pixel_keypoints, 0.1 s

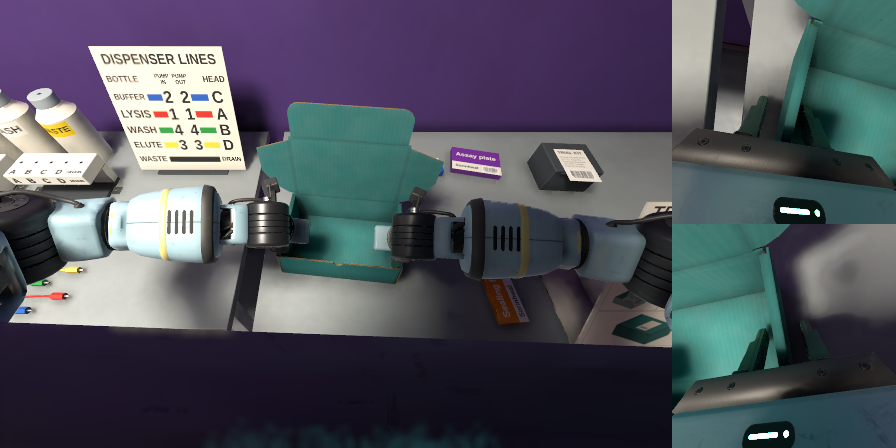R 138 39 653, 7 9 99, 100 5 -8, 45. L -109 20 667, 1 9 100, 100 8 -2, 45. Base. Head 2 56. Camera 590, 0 -56 -83

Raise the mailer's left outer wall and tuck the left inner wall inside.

R567525504544524504573526504 L444510511467514510439512509 B500500500
